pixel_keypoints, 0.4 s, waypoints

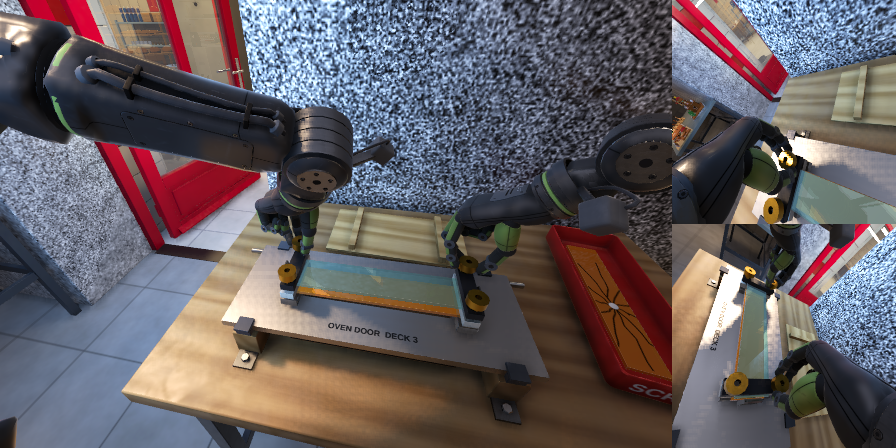R 206 58 419, 1 80 59, -78 -36 51, 18, tips 15 30 124, 25 64 125, 6 63 124, -10 40 64, -21 39 57. L -62 31 459, 0 81 59, 55 49 -67, 19, tips 15 -29 124, 24 -64 125, 6 -62 124, -10 -40 63, -21 -40 57. Base. Camera 429, 0 -80 -59

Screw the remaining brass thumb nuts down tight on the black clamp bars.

R658452502635562502627546500t503525490i497485495m500488496r500500496l501501497 L456429499461532508465519492t501480494i498511497m499508497r500500496l501499498 B500500500
